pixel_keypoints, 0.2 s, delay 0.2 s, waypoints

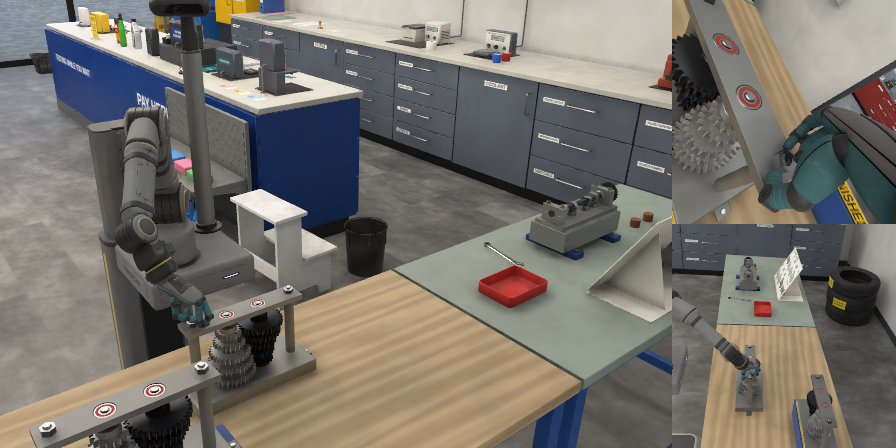R -290 206 1308, -1 91 41, 90 19 -39, 16, tips 14 20 91, 14 59 92, 6 36 62. Base. Camera 1733, 0 -91 -41

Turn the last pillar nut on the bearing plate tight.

R351572500347653488367646512t500500500i500500500m500500499 B500499500
